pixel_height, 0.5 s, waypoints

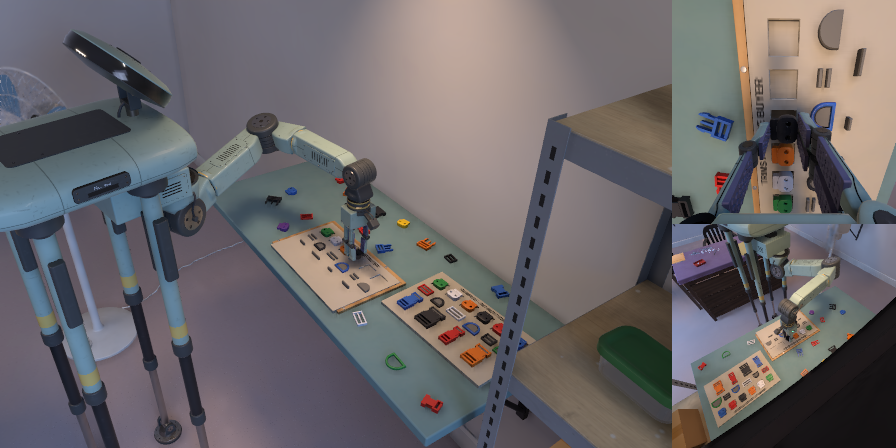R 63 994 1363, 0 100 0, -84 0 -54, 34. Base. Camera 1042, 0 55 83, 100 0 0

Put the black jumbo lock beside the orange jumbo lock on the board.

R356252035500500500466 B500500500
